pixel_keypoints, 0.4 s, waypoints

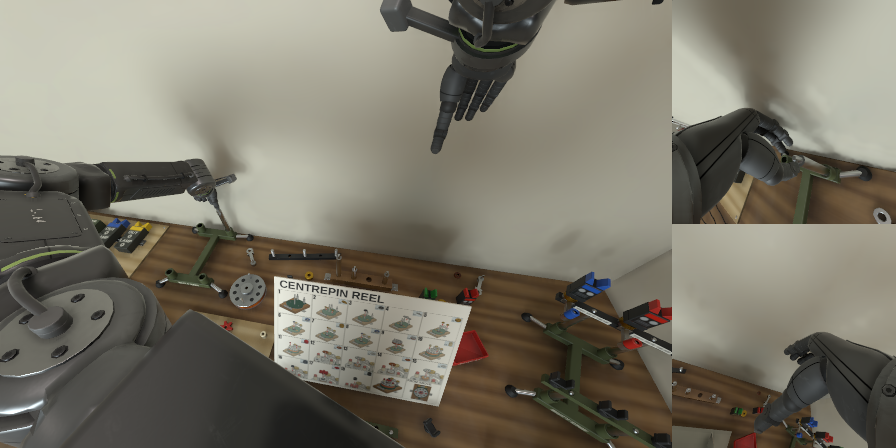R 149 -131 338, 0 64 77, 47 -68 57, 81, tips 13 -10 103, 18 89 104, 3 90 105, -11 90 102, -24 88 86. L -385 -64 796, 0 65 76, 59 61 -53, 21, tips 13 -22 104, 20 -56 106, 5 -56 105, -8 -34 54, -18 -33 49. Base. Head 28 50. Camera 1586, 0 -64 -77

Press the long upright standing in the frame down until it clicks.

R648185505598382503615331503 L363424502381476498376463504t500503501i500498500m500496500r500500501l500500501 B500500500
